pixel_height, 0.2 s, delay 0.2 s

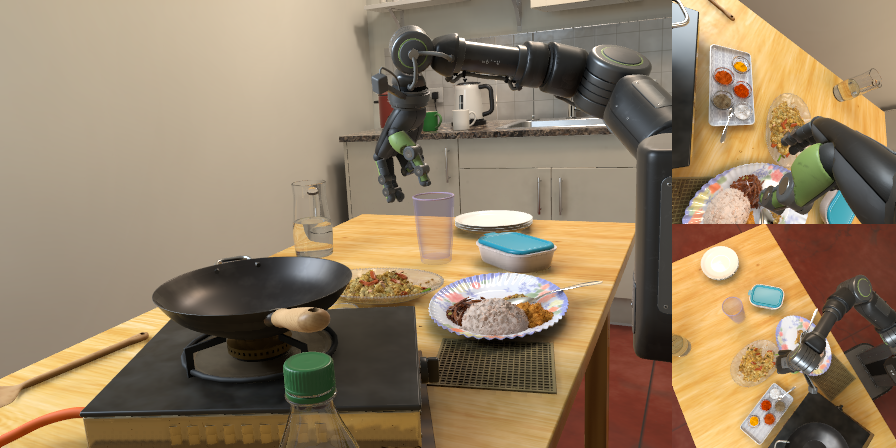R 104 165 1025, 31 91 -28, -54 41 74, 62, tips 16 11 114, 26 90 113, 6 90 115, -12 46 64, -26 44 58. Camera 401, -2 21 98, 100 8 0

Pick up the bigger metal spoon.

R444200195483516484489t500505500i500494501m500493500r500500499l500500499
